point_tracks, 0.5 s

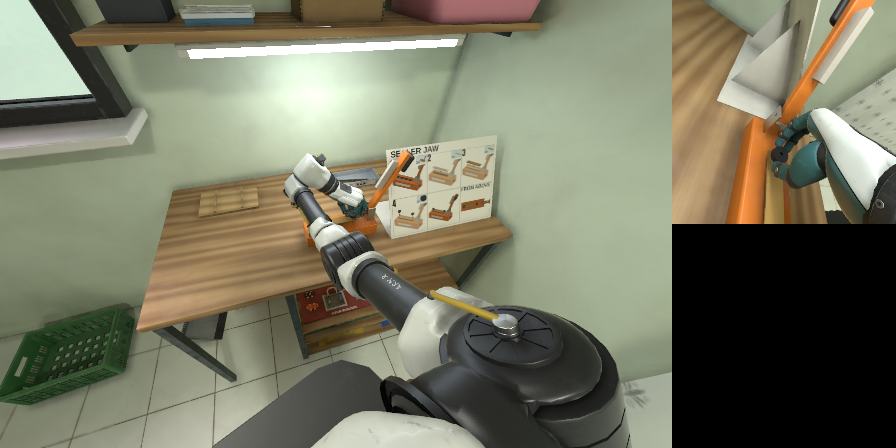R 57 -37 809, 13 68 72, 99 -7 -11, 19, tips 14 29 124, 23 63 125, 6 63 125, -10 43 56, -22 41 51. Base. Head -34 45. Camera 1449, 2 -68 -73
0: (348.9, 183.9, 0.723)
1: (346.2, 212.6, 0.812)
2: (357.7, 211.8, 0.807)
3: (0.014, 0.029, 0.124)
4: (0.023, 0.063, 0.125)
5: (0.006, 0.063, 0.125)
6: (-0.010, 0.043, 0.056)
7: (-0.022, 0.041, 0.051)
base: (0.000, 0.000, 0.000)
head: (-0.595, 0.787)

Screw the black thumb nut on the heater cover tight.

0: (349.3, 183.6, 0.719)
1: (345.3, 212.9, 0.807)
2: (358.9, 209.8, 0.809)
3: (0.014, 0.024, 0.124)
4: (0.024, 0.068, 0.125)
5: (0.006, 0.068, 0.125)
6: (-0.011, 0.043, 0.056)
7: (-0.021, 0.041, 0.051)
head: (-0.592, 0.788)
